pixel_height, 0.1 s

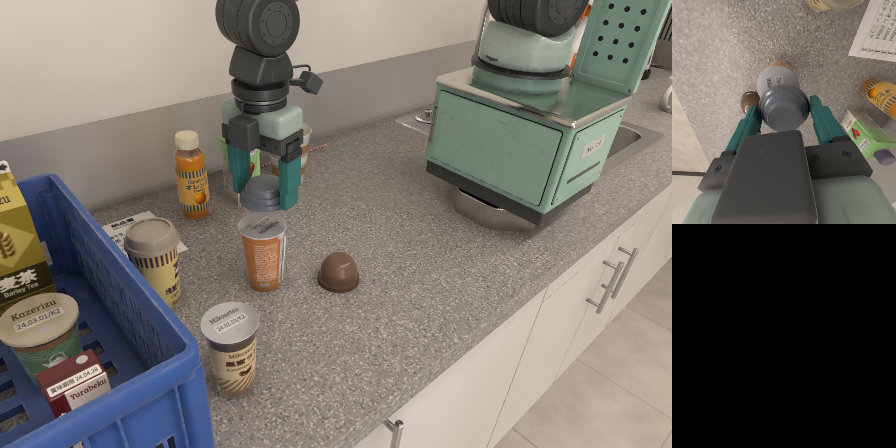R -82 341 588, 1 100 0, -86 0 51, 71. Camera 492, 3 56 83, 100 -5 0

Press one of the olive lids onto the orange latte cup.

R256202143500500500493
